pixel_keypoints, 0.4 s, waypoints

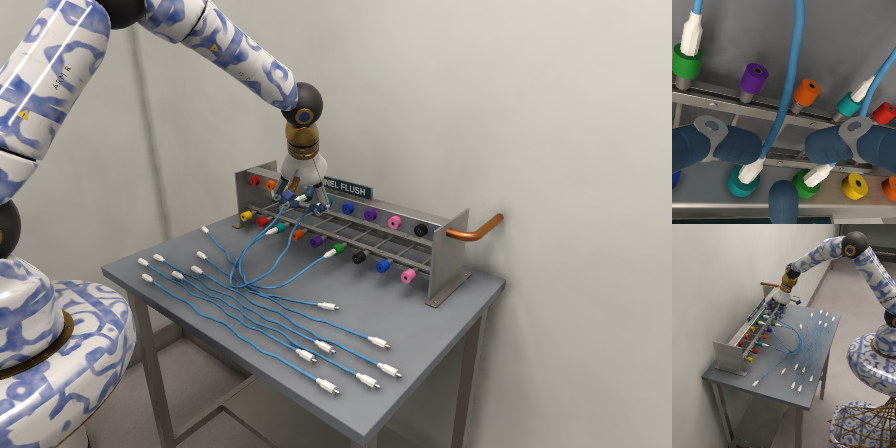R -65 -42 981, -2 65 76, -70 -55 45, 29, tips 0 -23 132, 19 11 133, -20 11 132. Base. Camera 511, 0 -91 -41

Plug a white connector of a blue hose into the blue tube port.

R459412460470493451458469465t500501500i501500500m501500500 B500500500
